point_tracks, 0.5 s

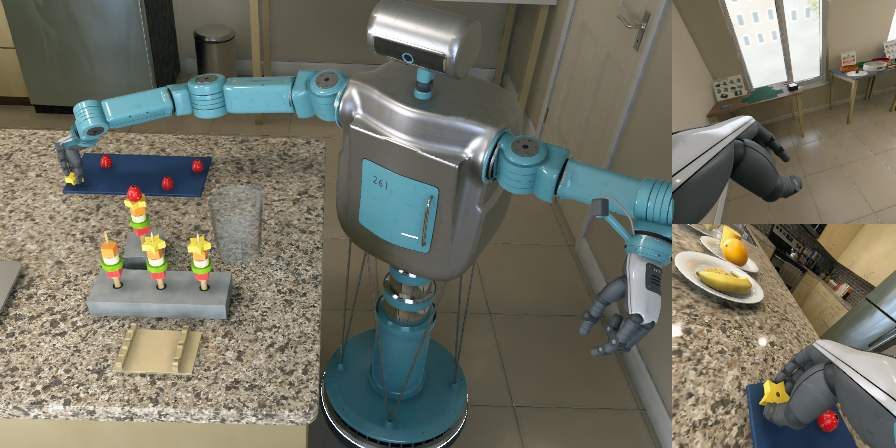R -675 -127 1665, -10 83 55, -70 -45 55, 27, tips 16 22 124, 21 68 125, 4 59 126. L 373 167 942, -52 71 48, -13 -62 77, 14, tips 15 -27 124, 15 -67 125, 7 -44 74. Base. Camera 991, 4 -78 -62
0: (66.7, 131.4, 1.598)
1: (77.0, 177.4, 1.652)
2: (68.2, 169.9, 1.677)
3: (0.016, 0.022, 0.124)
4: (0.021, 0.068, 0.125)
5: (0.004, 0.059, 0.126)
10: (654.2, 283.0, 0.884)
11: (586.6, 328.9, 0.955)
12: (596.7, 346.4, 0.928)
13: (0.015, -0.027, 0.124)
14: (0.015, -0.067, 0.125)
15: (0.007, -0.044, 0.074)
base: (0.000, 0.000, 0.000)

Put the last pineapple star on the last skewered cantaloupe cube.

0: (66.1, 125.0, 1.504)
1: (77.5, 172.3, 1.564)
2: (68.7, 168.6, 1.575)
3: (0.016, 0.030, 0.122)
4: (0.021, 0.064, 0.124)
5: (0.005, 0.055, 0.124)
10: (654.7, 282.9, 0.884)
11: (586.9, 328.6, 0.955)
12: (597.1, 346.5, 0.928)
14: (0.016, -0.066, 0.125)
15: (0.006, -0.044, 0.074)
